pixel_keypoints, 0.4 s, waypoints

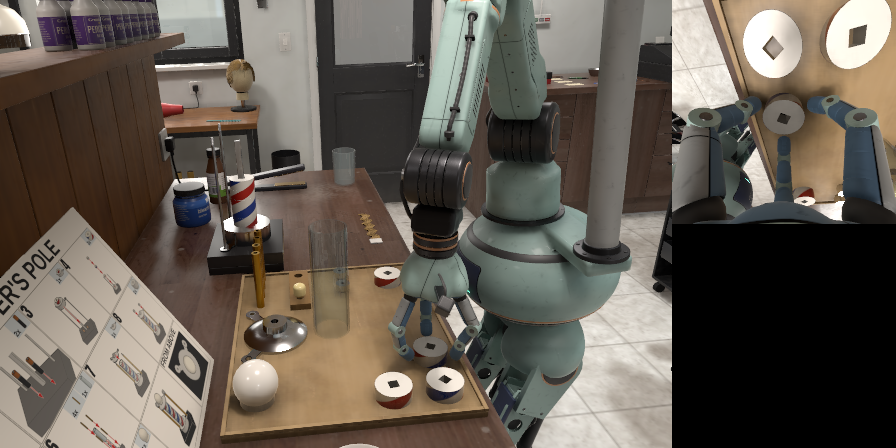R 138 174 761, 3 93 38, -85 -17 49, 60, tips 0 -38 147, 33 19 146, -33 19 147. Base. Camera 494, -3 -92 -39

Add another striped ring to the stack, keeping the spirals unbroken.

R596575506619695506568672505t500500500i501501500m499501500 B500500500
